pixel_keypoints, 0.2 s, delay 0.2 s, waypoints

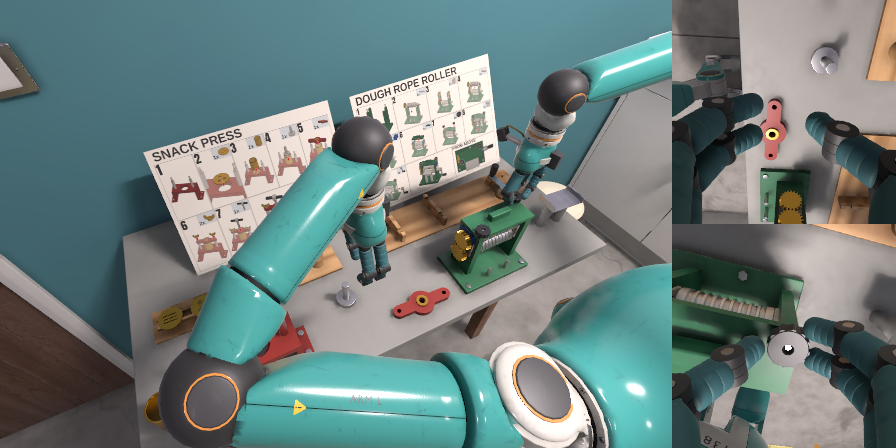R 378 -61 773, 4 65 76, 76 -52 40, 25, tips 0 -22 145, 12 21 147, -12 21 147. L 43 65 610, 5 66 75, -41 -67 62, 28, tips 0 23 145, 12 -22 147, -12 -22 147. Base. Camera 726, -5 -65 -75

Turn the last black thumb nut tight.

R699387500682468490673443510t500498500i500502500m500503499 L524483501519542498530570503t500501500i500499500m500499500 B500500500
